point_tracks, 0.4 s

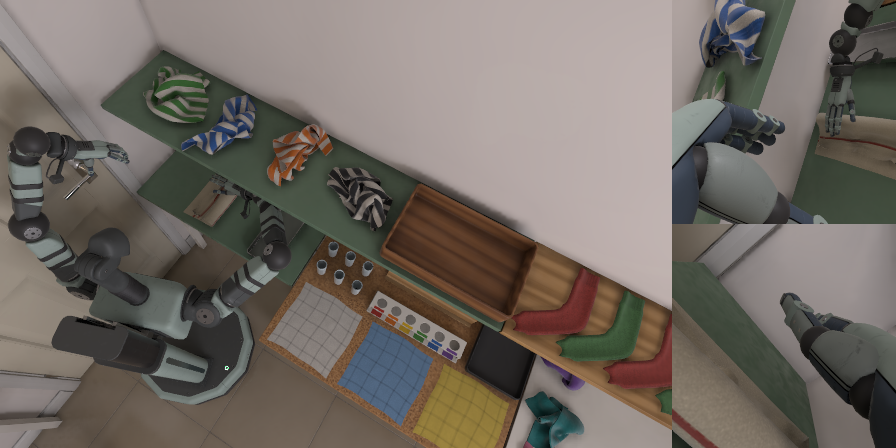R -431 -128 1536, -46 14 88, -73 -62 -28, 26, tips 55 81 66, 22 118 85, 3 121 93, -14 116 88. L -654 -166 1105, -9 36 93, -86 43 -25, 81, tips 13 10 103, 18 -89 104, 3 -90 105, -11 -90 102. Base. Camera 1431, 6 -42 -91
0: (234.0, 184.1, 1.431)
1: (231.9, 194.6, 1.543)
2: (222.5, 187.2, 1.529)
3: (0.055, 0.081, 0.066)
4: (0.022, 0.118, 0.085)
5: (0.003, 0.121, 0.093)
6: (-0.014, 0.116, 0.088)
10: (86.4, 142.3, 0.993)
11: (89.6, 172.3, 1.092)
12: (125.1, 158.4, 1.118)
13: (0.013, 0.010, 0.103)
14: (0.018, -0.089, 0.104)
15: (0.003, -0.090, 0.105)
16: (-0.011, -0.090, 0.102)
base: (0.000, 0.000, 0.000)

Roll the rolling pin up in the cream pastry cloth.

0: (233.9, 185.1, 1.439)
1: (231.4, 195.4, 1.550)
2: (222.4, 188.2, 1.538)
3: (0.047, 0.087, 0.062)
4: (0.023, 0.121, 0.081)
5: (0.004, 0.128, 0.086)
6: (-0.015, 0.121, 0.082)
10: (86.3, 142.3, 0.993)
11: (89.6, 172.3, 1.092)
12: (125.1, 158.4, 1.117)
